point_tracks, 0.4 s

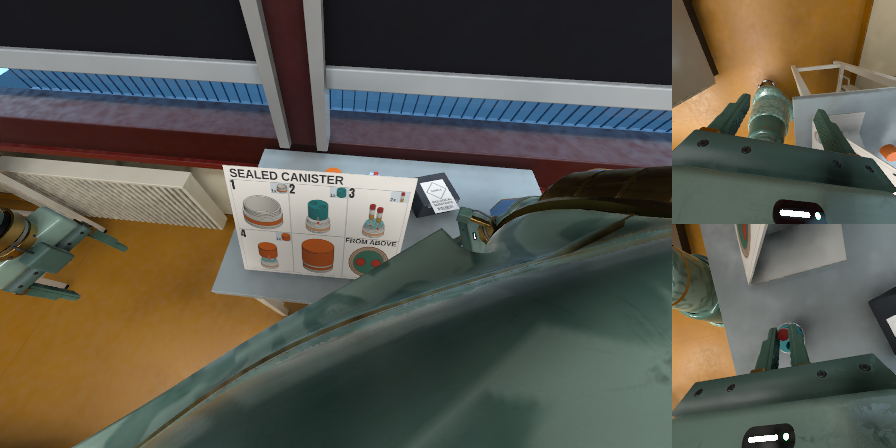R 271 76 569, -42 41 81, 9 -87 49, 15. L -438 82 407, 0 49 87, 42 -79 44, 89. Base. Camera 1477, 0 -49 -87
0: (487.7, 235.7, 0.472)
1: (442.6, 259.3, 0.560)
2: (440.7, 246.6, 0.577)
10: (10.3, 240.4, 0.302)
11: (119.2, 243.0, 0.431)
12: (65.0, 296.1, 0.383)
base: (0.000, 0.000, 0.000)

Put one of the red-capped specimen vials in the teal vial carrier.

0: (481.3, 240.6, 0.492)
1: (438.5, 260.1, 0.584)
2: (437.5, 253.0, 0.594)
10: (10.3, 240.3, 0.302)
11: (119.2, 243.0, 0.431)
12: (65.0, 296.0, 0.383)
